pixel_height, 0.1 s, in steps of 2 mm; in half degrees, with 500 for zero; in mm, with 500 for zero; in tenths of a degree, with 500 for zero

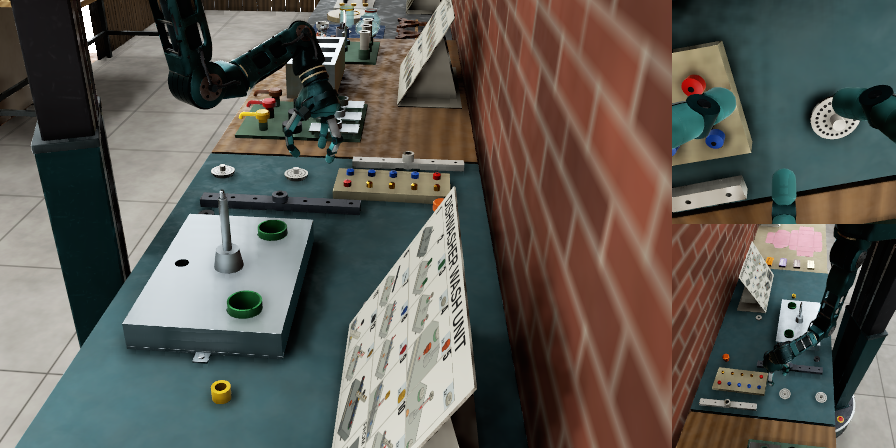R -48 610 1431, -6 100 2, -69 -5 72, 71, tips 0 -44 152, 38 22 152, -38 22 152. Base. Camera 1504, 0 49 87, 100 0 0

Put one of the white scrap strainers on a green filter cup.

R301146443499494496501t500500500i501500500m499500500 B500500500
